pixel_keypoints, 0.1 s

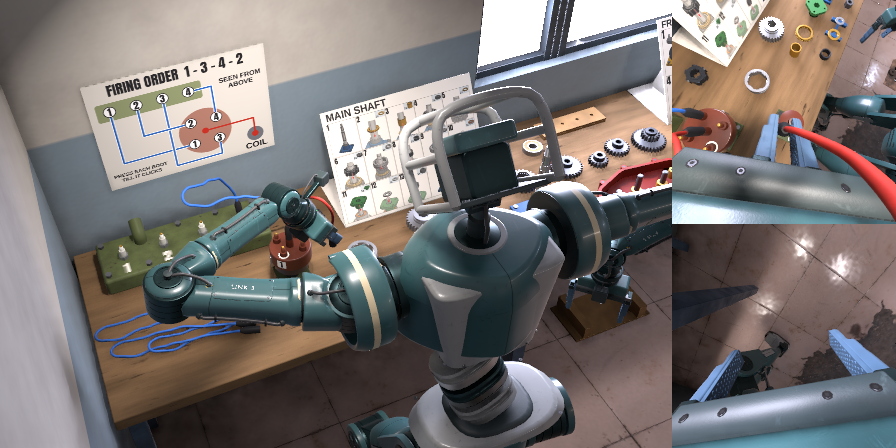R 621 206 1915, 3 71 70, 92 25 -30, 110. L -7 23 1720, 48 33 81, 59 56 -58, 16. Base. Camera 2211, -3 -71 -70

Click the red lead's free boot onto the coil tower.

R766577500 L471503510507535507503526502 B500500500
